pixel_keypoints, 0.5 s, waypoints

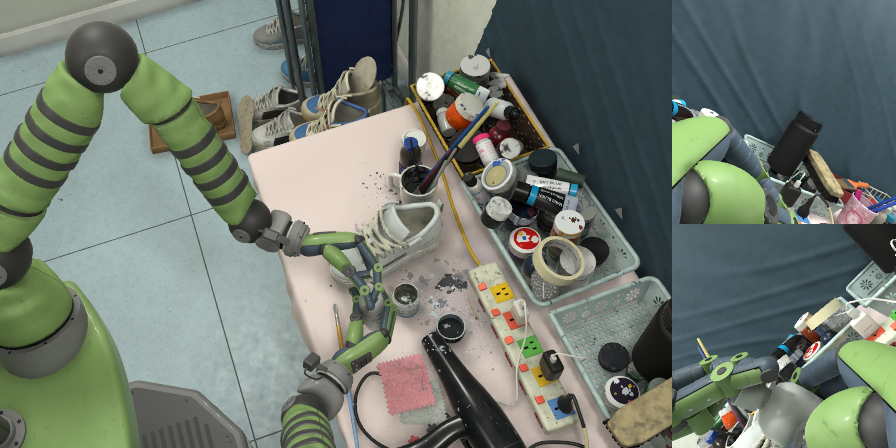R 42 125 1362, -6 -75 66, 99 -10 -3, 13, tips 10 32 148, 25 63 143, 6 57 142. L 58 127 1289, 52 84 -12, -85 52 -3, 0, tips 19 -35 147, 15 -45 140, 7 -37 66. Camera 2106, -7 -53 -85

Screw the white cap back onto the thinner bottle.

R551686497513615493524607496t509529495i496478493m500491497 L518506508526610505537605502t497489498i501506500m500503512
